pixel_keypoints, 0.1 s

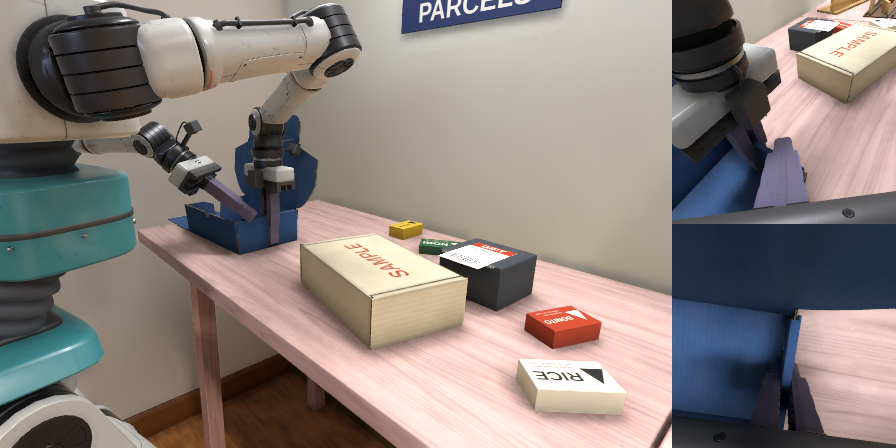R -150 30 958, -1 96 27, 69 20 -70, 9. L -187 -21 897, 79 61 7, -13 27 -95, 0. Base. Camera 1110, 1 -96 -27

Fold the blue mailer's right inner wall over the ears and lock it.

R433447502430520505439525500 L370445512411501511415496518 B500500500
